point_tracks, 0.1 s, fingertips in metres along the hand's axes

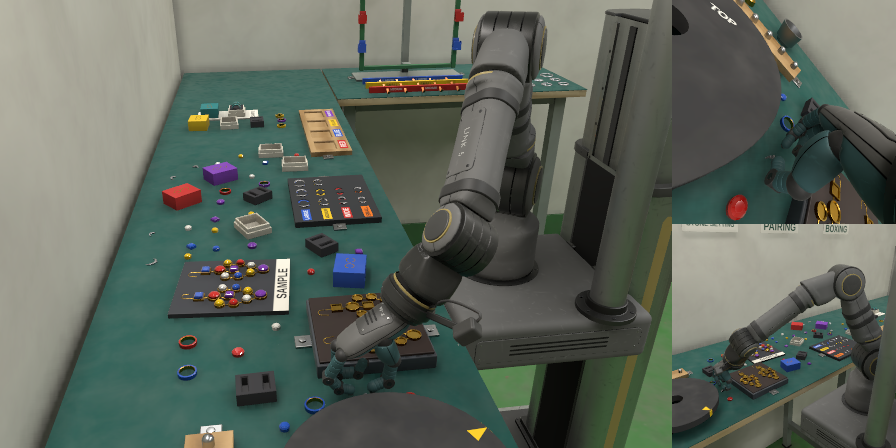R 29 197 716, 0 89 45, -99 6 -12, 6, tips 14 26 91, 15 53 91, 5 37 62. Base. Camera 504, 0 -90 -45
0: (361.7, 306.1, 0.662)
1: (370.8, 390.8, 0.717)
2: (349.0, 392.9, 0.714)
3 thumb: (0.014, 0.026, 0.091)
4 index: (0.015, 0.053, 0.091)
5 middle: (0.005, 0.037, 0.062)
base: (0.000, 0.000, 0.000)

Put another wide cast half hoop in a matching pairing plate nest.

0: (361.6, 311.4, 0.665)
1: (370.6, 395.4, 0.721)
2: (349.1, 397.4, 0.718)
3 thumb: (0.014, 0.027, 0.090)
4 index: (0.015, 0.052, 0.091)
